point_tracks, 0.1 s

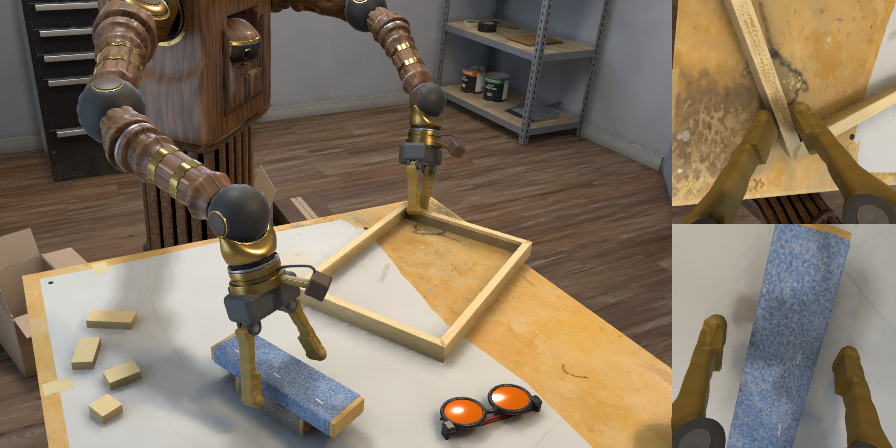R -63 186 832, 24 94 24, -63 34 -70, 100. L 160 -32 1301, -9 100 0, -55 -5 -84, 16. Camera 602, 4 -88 -47
0: (258.6, 283.5, 0.803)
1: (315.6, 349.1, 0.874)
2: (249.5, 396.7, 0.790)
10: (422.5, 145.6, 1.301)
11: (413.0, 206.1, 1.286)
12: (421.0, 207.4, 1.315)

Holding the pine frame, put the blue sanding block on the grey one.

0: (257.2, 275.6, 0.799)
1: (314.7, 342.1, 0.870)
2: (248.3, 389.3, 0.786)
10: (422.7, 145.5, 1.301)
11: (413.4, 206.0, 1.287)
12: (420.6, 207.2, 1.314)
